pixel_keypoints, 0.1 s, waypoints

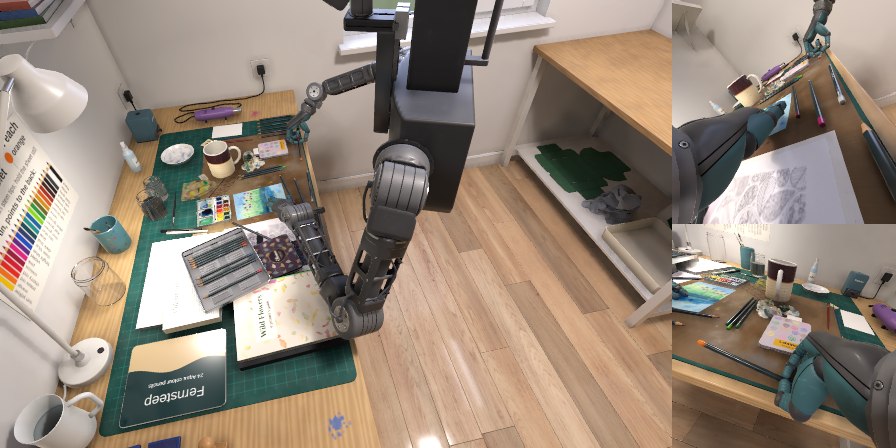R -156 -332 1550, 11 89 45, -99 15 -6, 0, tips 18 37 105, 19 54 108, 6 44 66, -10 41 58. L -174 -13 1299, -10 49 87, 56 75 -36, 21, tips 55 -104 75, 23 -133 108, 4 -146 109, -15 -135 107. Base. Camera 1678, -5 -67 -75

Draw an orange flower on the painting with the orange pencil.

R457332490463375489459376489t501514491i503484489m500501497r500501499 L450469508454502507450494504t500500500i500510508m500502502r500503503 B501500500
